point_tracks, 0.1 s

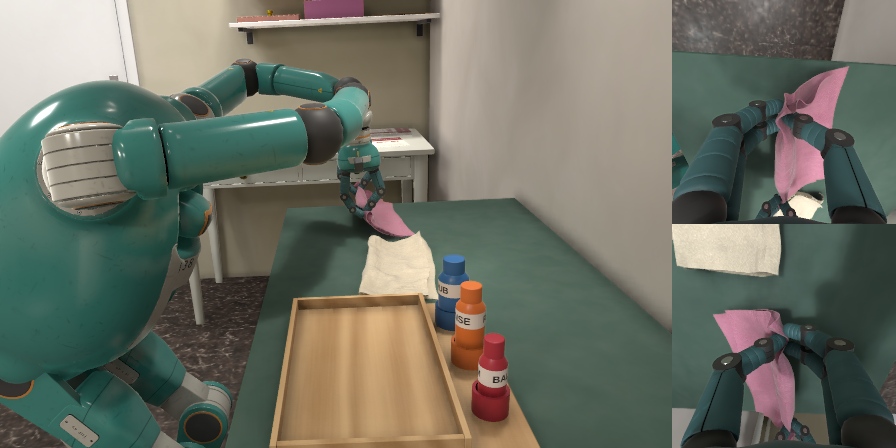R 60 -32 1207, 10 94 31, -99 11 2, 0, tips 0 -7 144, 12 7 145, -12 7 145. L 54 -91 1389, 10 94 31, 99 -10 -2, 0, tips 0 6 144, 12 -8 146, -12 -8 146. Base. Camera 1196, -4 -95 -32
0: (357.4, 154.3, 1.170)
1: (367.0, 208.0, 1.207)
2: (357.9, 209.0, 1.207)
3: (0.000, -0.007, 0.144)
4: (0.012, 0.007, 0.145)
5: (-0.012, 0.007, 0.145)
10: (352.2, 139.2, 1.352)
11: (360.6, 186.2, 1.389)
12: (352.6, 187.1, 1.389)
13: (0.000, 0.006, 0.144)
14: (0.012, -0.008, 0.146)
15: (-0.012, -0.008, 0.146)
base: (0.000, 0.000, 0.000)

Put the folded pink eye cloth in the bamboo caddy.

0: (357.0, 140.1, 1.151)
1: (369.3, 194.5, 1.188)
2: (360.1, 195.9, 1.189)
3: (0.000, -0.006, 0.143)
4: (0.012, 0.005, 0.145)
5: (-0.012, 0.005, 0.145)
10: (351.9, 126.6, 1.334)
11: (362.5, 174.2, 1.370)
12: (354.5, 175.4, 1.371)
13: (0.000, 0.004, 0.143)
14: (0.012, -0.006, 0.145)
15: (-0.012, -0.006, 0.145)
